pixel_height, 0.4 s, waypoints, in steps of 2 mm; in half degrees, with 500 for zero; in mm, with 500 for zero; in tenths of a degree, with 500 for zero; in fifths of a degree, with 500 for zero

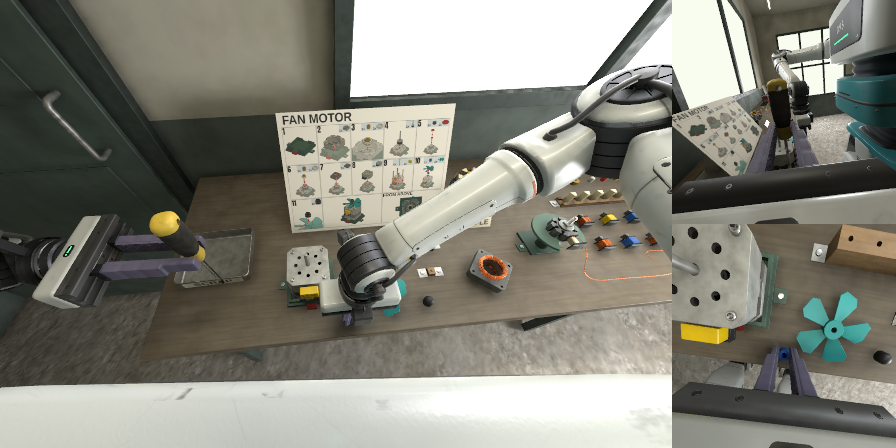R 38 541 142, 0 100 0, 99 0 11, 19. L -218 322 179, 99 6 10, 10 0 -100, 26. Base. Head -1 54. Camera 1355, 0 81 59, 100 0 0

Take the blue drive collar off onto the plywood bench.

R352317407500500500515 L192252517500500500474 B500500500
